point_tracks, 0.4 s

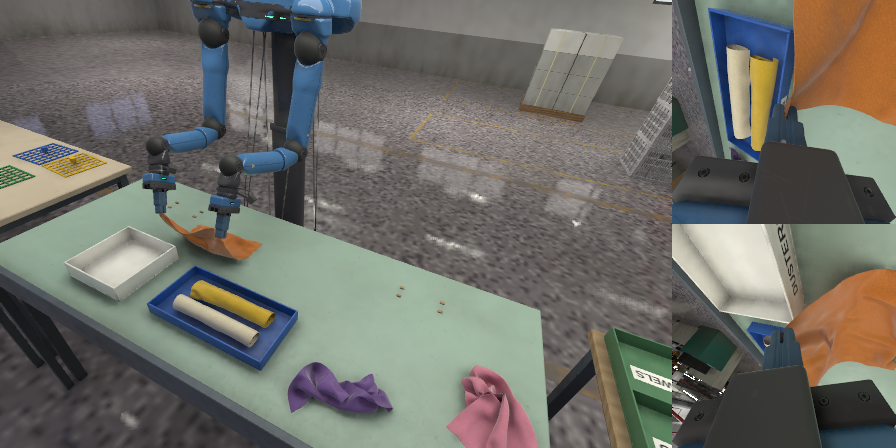R -614 -49 1142, 5 100 -2, 42 -1 91, 2. L -375 33 1063, -18 98 9, 36 -2 93, 2. Base. Camera 824, 8 -81 -58
0: (158.2, 175.0, 1.144)
1: (156.9, 209.0, 1.132)
2: (162.5, 209.2, 1.151)
10: (225.4, 196.9, 1.052)
11: (222.2, 233.0, 1.073)
12: (217.6, 233.3, 1.052)
base: (0.000, 0.000, 0.000)

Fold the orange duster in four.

0: (153.7, 171.0, 1.125)
1: (152.5, 205.6, 1.114)
2: (158.1, 205.8, 1.133)
10: (219.9, 192.8, 1.036)
11: (219.0, 230.1, 1.052)
12: (214.2, 230.3, 1.032)
